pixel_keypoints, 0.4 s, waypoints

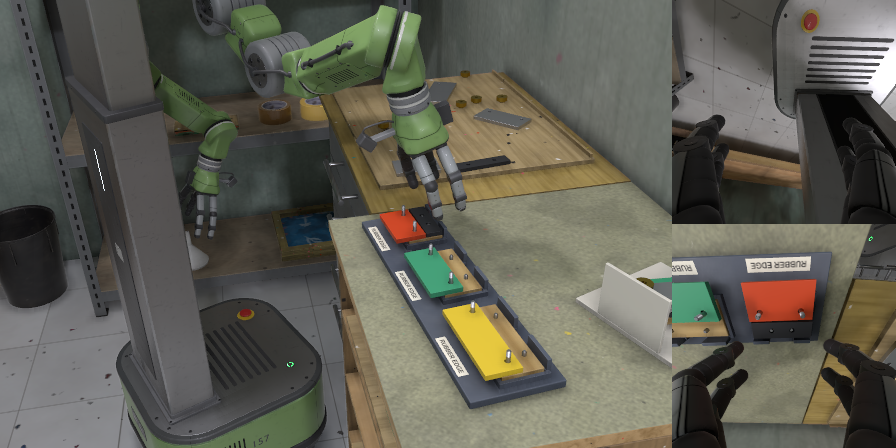R 153 -51 1106, 30 79 53, -25 -48 84, 89, tips 19 -52 146, 18 52 147, -18 53 147, -18 -52 147. L -371 -5 1861, -31 91 27, 53 40 -74, 126, tips 18 74 147, 18 -74 147, -18 -74 147, -18 74 147. Base. Camera 1465, -5 -86 -50

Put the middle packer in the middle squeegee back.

R583338513613469500592413518t500489500i500511500m500511500r500489500 L369431500 B500500500
